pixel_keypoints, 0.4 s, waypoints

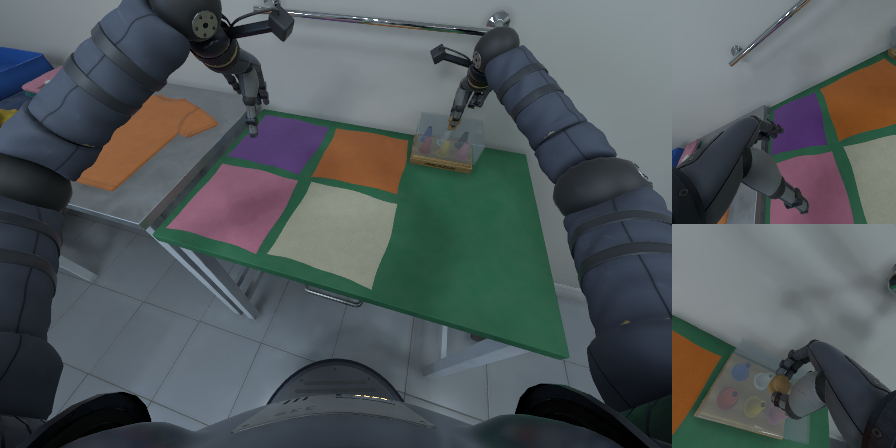R 326 -290 686, 0 59 81, 40 -74 54, 22, tips 14 27 124, 23 63 125, 6 65 125, -10 43 56, -22 42 51. L -156 -220 501, 0 59 81, 2 81 -59, 96, tips 15 12 123, 21 -106 124, 4 -106 125, -13 -107 122, -28 -104 102. Base. Head -1 54. Camera 1269, 0 -59 -81

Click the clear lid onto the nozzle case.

R636272506616346511617339499t505537484i498482493m500482492r500500500l500500500 L403230500 B500500500
